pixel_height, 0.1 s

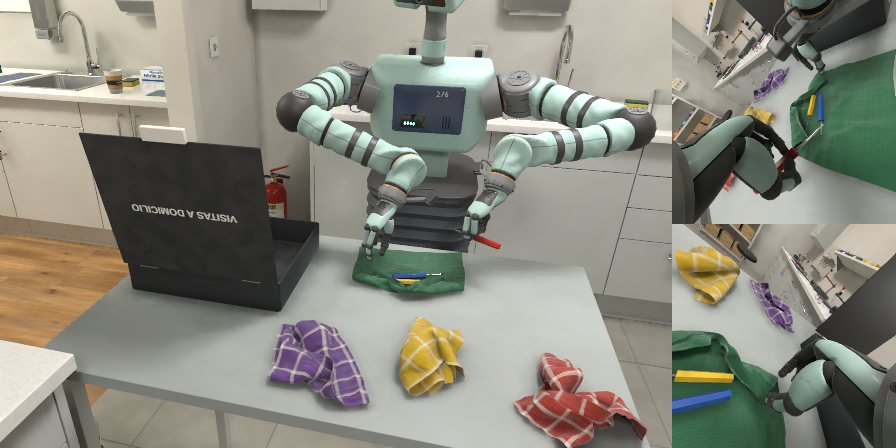R 93 538 982, -5 99 -10, -69 -10 -72, 15, tips 13 20 104, 13 59 105, 5 36 62. L 305 506 990, 0 100 0, 69 0 72, 3, tips 16 -27 90, 16 -48 92, 5 -38 54. Base. Camera 598, 0 43 90, 100 -1 0

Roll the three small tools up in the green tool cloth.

R374252058500505504501t500500500i500500500m500500500 L473239093500500500497t500495498i501505497m500500500 B500500500
